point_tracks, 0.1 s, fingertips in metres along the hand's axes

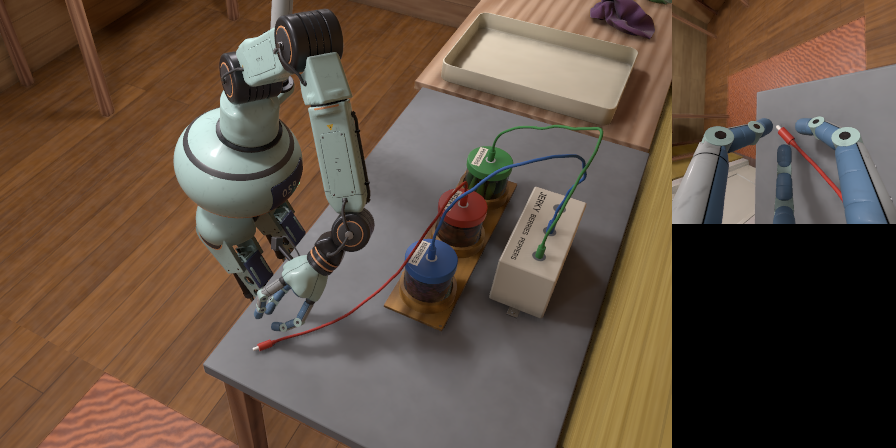R -132 181 1286, -65 69 32, 65 30 70, 31, tips 0 -23 147, 20 12 147, -20 12 147. Base. Camera 1106, 0 -70 -71
0: (307.2, 274.0, 1.248)
1: (259.1, 311.5, 1.268)
2: (277.6, 316.7, 1.304)
3 thumb: (0.000, -0.023, 0.147)
4 index: (0.020, 0.012, 0.147)
5 middle: (-0.020, 0.012, 0.147)
base: (0.000, 0.000, 0.000)

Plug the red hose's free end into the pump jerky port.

0: (306.5, 276.9, 1.251)
1: (258.6, 314.5, 1.271)
2: (277.0, 319.5, 1.306)
4 index: (0.021, 0.013, 0.147)
